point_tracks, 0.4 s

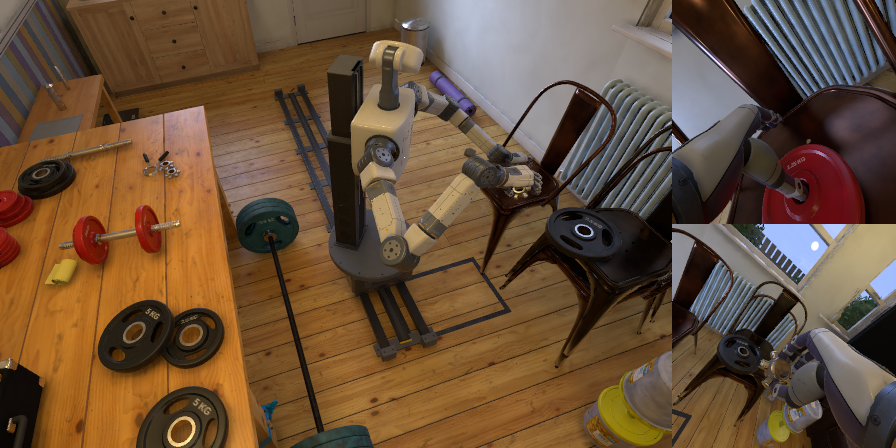R 564 -102 1196, 44 52 73, 86 -48 -18, 39, tips 15 26 124, 20 76 125, 4 83 125, -12 76 122, -28 78 109. L 923 -264 1951, 37 54 76, -87 48 9, 96, tips 15 12 123, 21 -106 124, 4 -106 125, -13 -107 122, -28 -104 102. Base. Camera 1806, -6 -67 -74
0: (514.1, 165.2, 1.109)
1: (509.2, 194.5, 1.202)
2: (527.5, 184.9, 1.191)
3: (0.015, 0.026, 0.124)
4: (0.020, 0.076, 0.125)
5: (0.004, 0.083, 0.125)
6: (-0.012, 0.076, 0.122)
7: (-0.028, 0.078, 0.109)
10: (518.6, 154.3, 1.860)
11: (508.5, 176.0, 1.956)
12: (529.6, 164.6, 1.945)
13: (0.015, 0.012, 0.123)
14: (0.021, -0.106, 0.124)
15: (0.004, -0.106, 0.125)
16: (-0.013, -0.107, 0.122)
17: (-0.028, -0.104, 0.102)
base: (0.000, 0.000, 0.000)

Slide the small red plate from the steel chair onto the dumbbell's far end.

0: (514.0, 165.1, 1.108)
1: (511.5, 193.1, 1.200)
2: (525.1, 186.0, 1.192)
3: (0.018, 0.058, 0.112)
4: (0.018, 0.064, 0.123)
5: (0.006, 0.062, 0.119)
10: (513.8, 156.0, 1.856)
11: (503.9, 177.7, 1.952)
12: (525.0, 166.2, 1.942)
14: (0.021, -0.105, 0.124)
15: (0.004, -0.107, 0.125)
17: (-0.028, -0.105, 0.102)
